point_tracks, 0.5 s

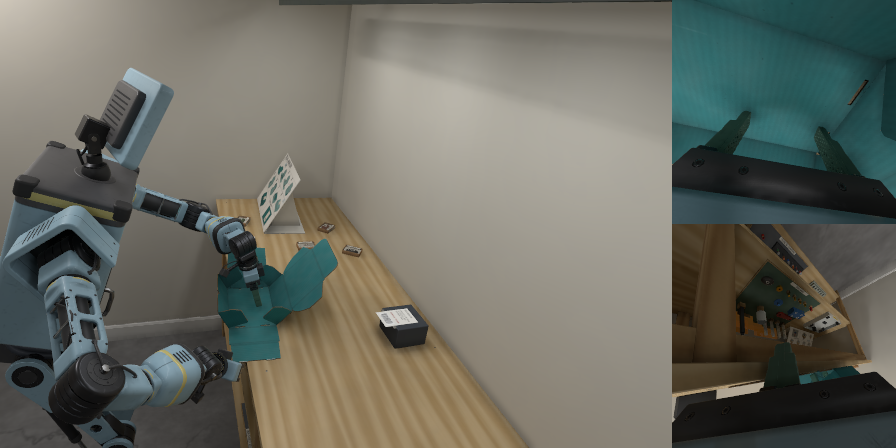R -295 416 1278, 15 34 93, -95 -21 23, 0. L -277 248 1553, 14 87 47, -27 -42 87, 89. Base. Camera 1754, 10 -91 -41
0: (215.8, 365.6, 1.167)
1: (235.5, 368.4, 1.276)
2: (229.2, 366.5, 1.280)
10: (247.9, 265.4, 1.497)
11: (254.0, 285.4, 1.600)
12: (257.6, 302.9, 1.506)
base: (0.000, 0.000, 0.000)

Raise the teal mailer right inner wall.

0: (221.4, 328.6, 1.156)
1: (240.8, 334.8, 1.265)
2: (234.5, 332.9, 1.270)
10: (247.9, 268.6, 1.503)
11: (253.7, 288.3, 1.606)
12: (257.4, 306.0, 1.511)
